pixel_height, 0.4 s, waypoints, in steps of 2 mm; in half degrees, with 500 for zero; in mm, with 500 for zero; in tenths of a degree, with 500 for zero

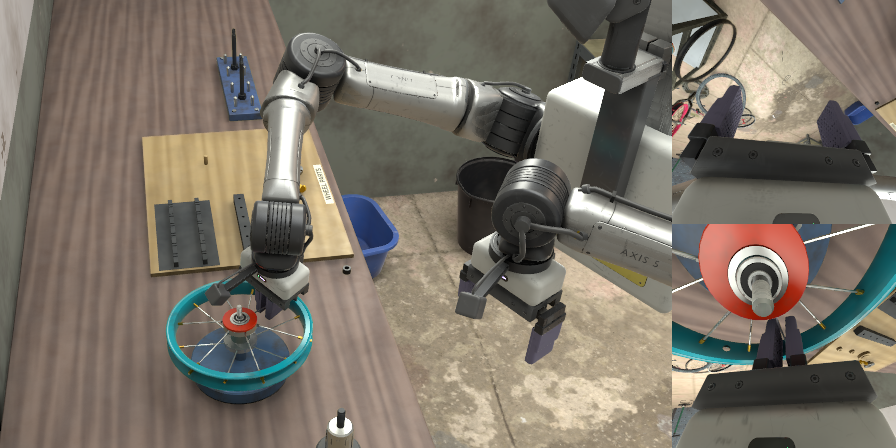R -59 896 997, -6 98 18, -76 -17 63, 8. L 230 690 748, 0 100 0, -64 0 77, 94. Base. Camera 1830, 3 60 80, 100 -5 0

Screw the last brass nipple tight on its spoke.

R271303467534513545492 L504322570 B500500500
